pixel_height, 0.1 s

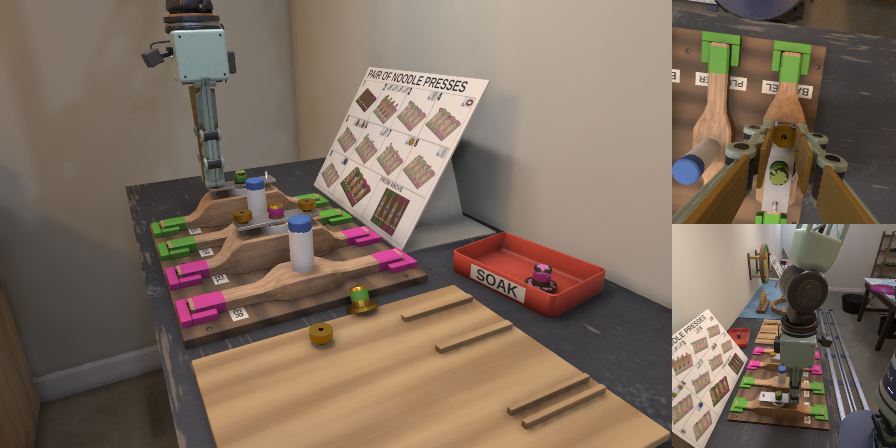R -235 230 855, 0 100 0, -41 0 91, 25. Camera 329, -1 37 93, 100 3 0

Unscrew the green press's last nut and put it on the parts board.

R211170099500497500510
